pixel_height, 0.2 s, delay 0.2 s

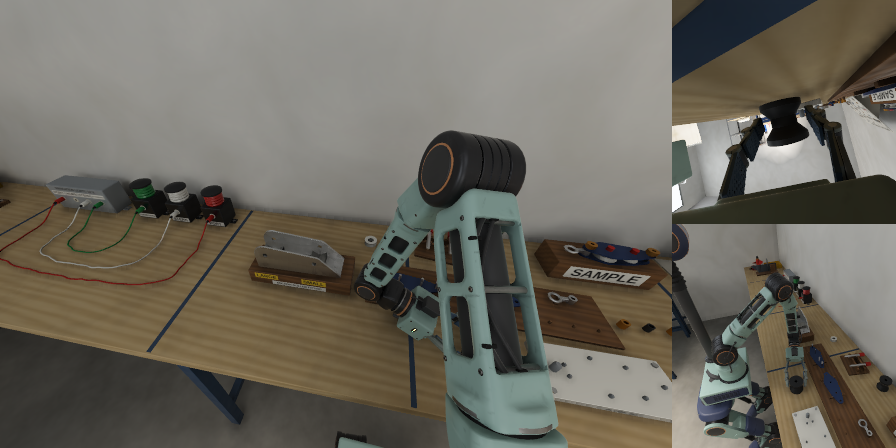R 318 583 261, 84 36 -40, 42 1 91, 72. Base. Camera 616, 0 64 77, 100 0 0

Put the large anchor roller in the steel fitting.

R476349033500500500461 B500500500
